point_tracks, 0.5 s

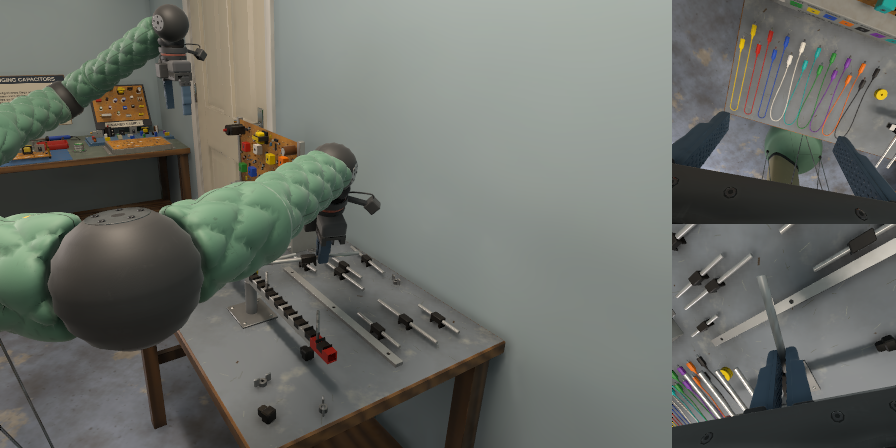R -28 63 980, -11 78 62, 27 62 -74, 6. L -423 -313 1294, -3 93 38, 61 32 -72, 110. Camera 577, 3 -93 -38
0: (326.9, 206.7, 0.906)
1: (319.7, 249.7, 0.990)
2: (322.9, 258.4, 0.970)
10: (173.1, 59.0, 1.248)
11: (186.8, 109.8, 1.247)
12: (168.6, 102.9, 1.341)

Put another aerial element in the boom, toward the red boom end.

0: (276.3, 209.6, 0.918)
1: (267.2, 253.7, 0.994)
2: (271.4, 259.9, 0.982)
10: (173.1, 59.1, 1.249)
11: (186.8, 109.8, 1.247)
12: (168.6, 103.0, 1.341)
